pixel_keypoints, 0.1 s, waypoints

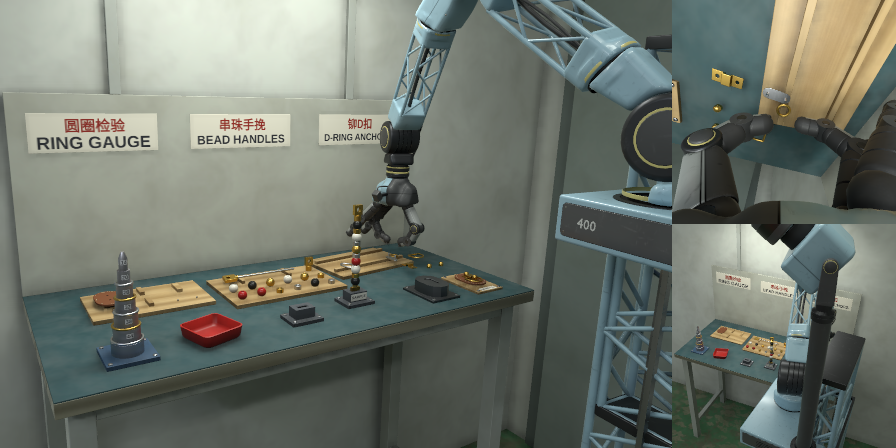R 153 50 1524, -3 98 22, -75 -17 64, 26, tips 0 -26 158, 30 125 157, 0 24 160, -30 123 159. Base. Camera 1257, 3 -97 -22

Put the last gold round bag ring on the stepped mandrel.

R559469502565539501548534504t500500500i500500500m500500500r500503497 B500500500
